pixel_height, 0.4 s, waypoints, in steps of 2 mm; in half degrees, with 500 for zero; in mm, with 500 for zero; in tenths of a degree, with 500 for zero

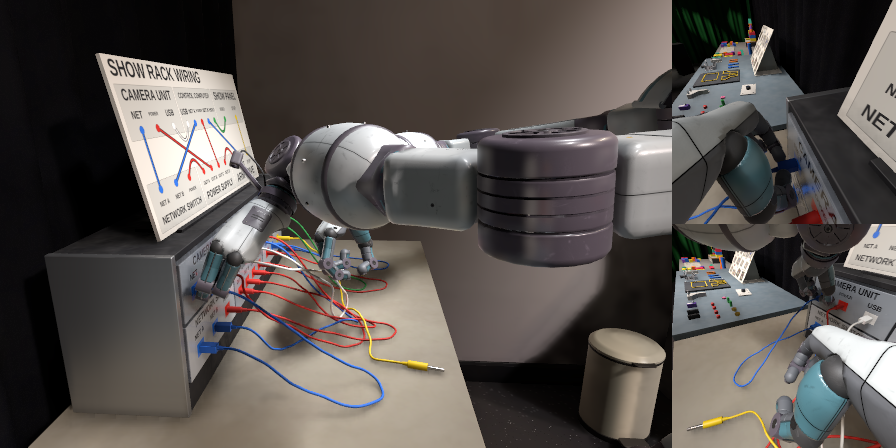R 33 336 831, 28 88 -37, -78 -1 -62, 10, tips 25 36 132, 26 80 134, 8 54 92. L -202 295 672, -48 87 4, 8 0 100, 4, tips 25 -40 134, 27 -74 136, 9 -56 79. Base. Camera 1275, 0 26 97, 100 1 0

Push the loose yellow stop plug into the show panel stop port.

R379323436500452500504t500498501i499502502m500500501 L220289494500504500506t500504500i499494499m500501509 B500500500
